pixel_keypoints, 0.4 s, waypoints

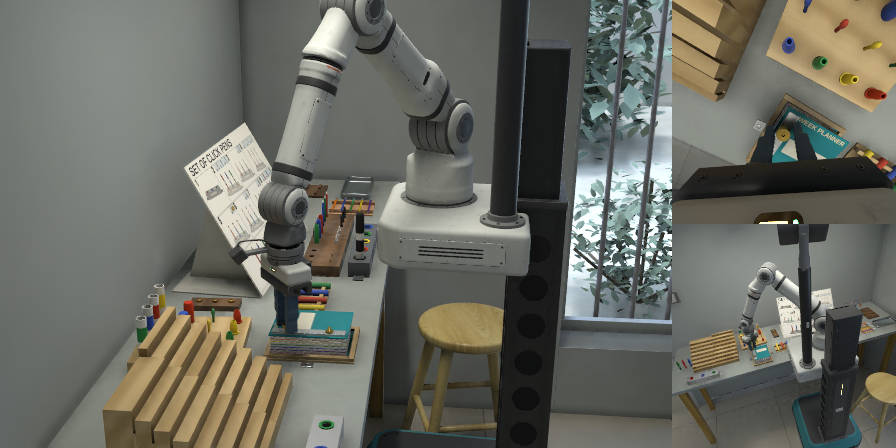R -89 177 1618, 1 95 31, -50 -27 82, 26. Base. Camera 1531, 0 -95 -32

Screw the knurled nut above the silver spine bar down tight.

R449552500463647509438643491 B500500500
